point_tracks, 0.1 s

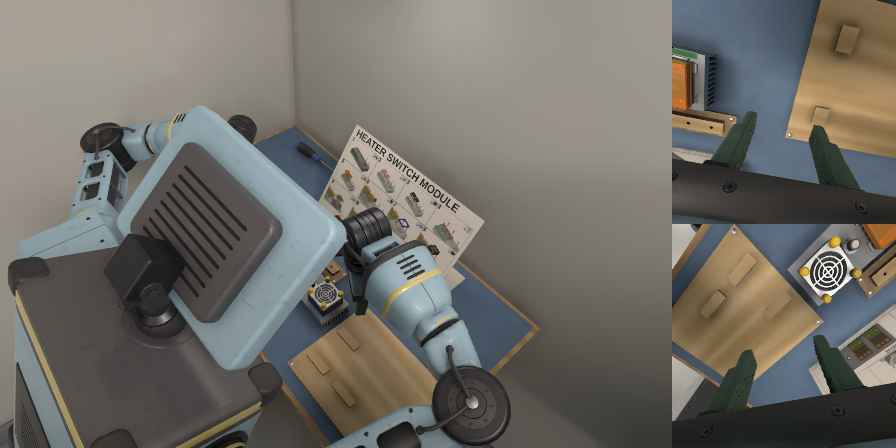R 44 147 910, -2 64 77, -14 -76 63, 60. L -223 -64 1151, -3 64 76, -62 -61 49, 55. Base. Camera 973, 4 -64 -76
0: (360.4, 260.9, 0.818)
1: (360.0, 311.5, 0.885)
2: (353.3, 277.9, 0.935)
10: (243.1, 164.0, 1.059)
11: (241.6, 190.2, 1.169)
12: (256.9, 207.0, 1.132)
base: (0.000, 0.000, 0.000)

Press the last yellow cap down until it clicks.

done
